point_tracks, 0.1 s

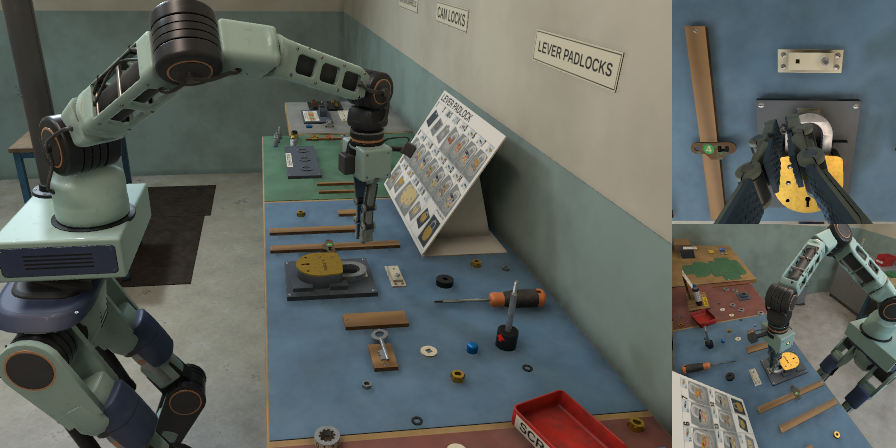R 56 13 1142, -1 91 42, 39 39 -83, 8. Base. Camera 590, 1 -90 -43
0: (364.8, 172.6, 1.091)
1: (360.0, 226.9, 1.154)
2: (366.0, 232.5, 1.130)
base: (0.000, 0.000, 0.000)

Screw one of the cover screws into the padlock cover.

0: (340.4, 173.3, 1.089)
1: (336.4, 227.6, 1.151)
2: (341.9, 233.3, 1.129)
